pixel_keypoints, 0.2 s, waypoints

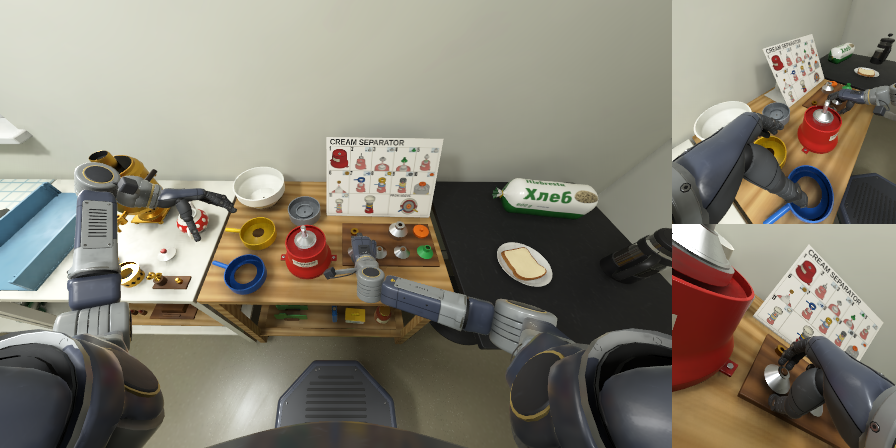R 70 98 779, 0 29 96, 1 -96 29, 47, tips 15 16 124, 24 78 125, 6 78 125, -10 40 66, -21 39 59. L -331 -4 613, 48 75 46, -55 66 -51, 96, tips 15 12 123, 21 -106 124, 4 -106 125, -13 -107 122, -28 -104 102. Base. Head 0 52. Camera 712, 0 -61 -79

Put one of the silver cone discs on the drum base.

R523530501519557499519524503t500500500i500500501m500499500r500500500l500500500 L345442500t500500500i500500500m500500500 B500500500 E501500
